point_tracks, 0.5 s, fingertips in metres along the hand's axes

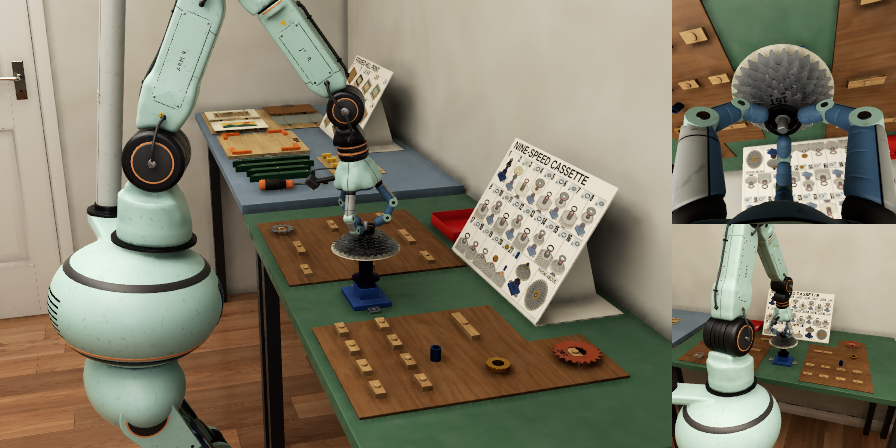R 59 8 1674, 16 92 35, 42 -38 82, 36, tips 0 -27 133, 22 13 133, -22 13 133. Base. Camera 718, -1 -94 -33
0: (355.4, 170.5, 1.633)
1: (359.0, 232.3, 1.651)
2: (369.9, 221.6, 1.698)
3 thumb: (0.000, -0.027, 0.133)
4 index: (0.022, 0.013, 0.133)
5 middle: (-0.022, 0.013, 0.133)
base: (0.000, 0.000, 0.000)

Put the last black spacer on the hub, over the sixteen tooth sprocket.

0: (361.0, 170.6, 1.634)
1: (362.1, 231.3, 1.658)
2: (370.1, 224.0, 1.693)
3 thumb: (0.000, -0.021, 0.130)
4 index: (0.014, 0.007, 0.128)
5 middle: (-0.011, 0.009, 0.127)
